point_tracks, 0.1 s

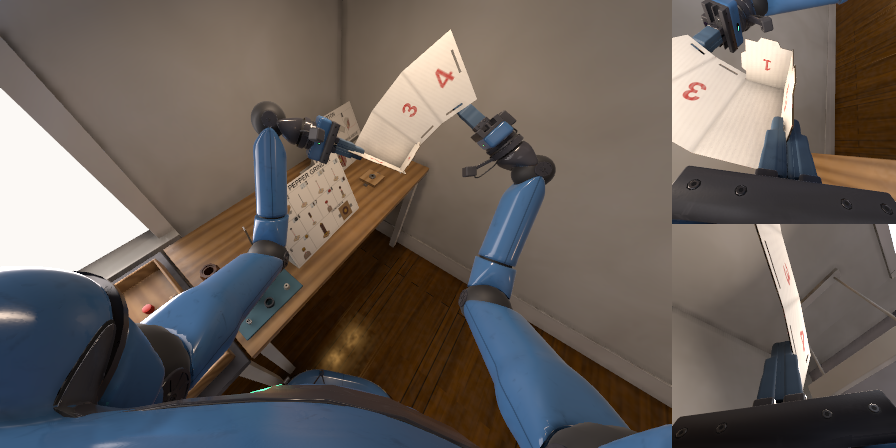R 289 -278 526, -68 -73 11, -39 23 -89, 0. L 55 -183 575, 91 20 37, -36 83 42, 5. Base. Camera 806, 0 -63 -77
0: (496.6, 139.6, 0.513)
1: (457.7, 105.4, 0.535)
2: (458.6, 103.4, 0.517)
10: (312.3, 135.7, 0.531)
11: (354.6, 156.5, 0.580)
12: (358.4, 147.0, 0.570)
base: (0.000, 0.000, 0.000)

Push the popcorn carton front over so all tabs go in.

0: (505.3, 137.2, 0.478)
1: (459.9, 104.3, 0.504)
2: (460.8, 102.1, 0.486)
10: (312.5, 135.8, 0.530)
11: (355.1, 155.6, 0.579)
12: (358.2, 148.1, 0.571)
